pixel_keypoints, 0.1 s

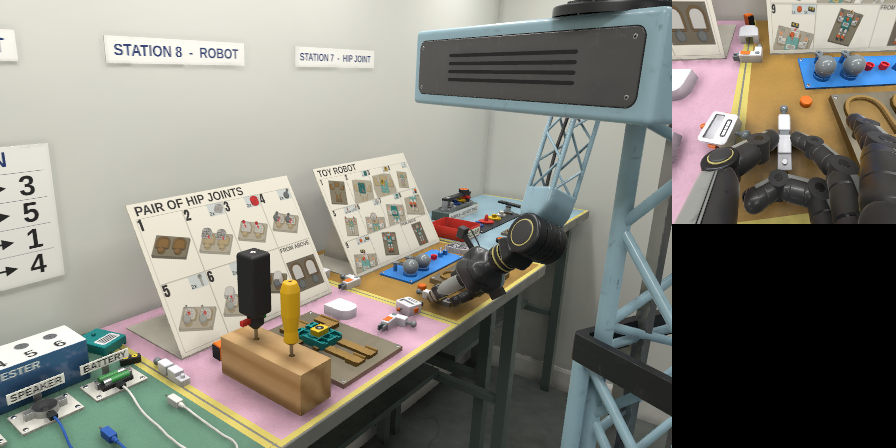R 239 159 1252, -53 47 71, 74 -16 66, 13, tips 0 -18 177, 30 90 178, 0 18 179, -30 -25 119. Camera 510, 1 -96 -27

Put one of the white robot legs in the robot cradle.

R640570500601604503605601497t500513495i500500500m500485494r500500500
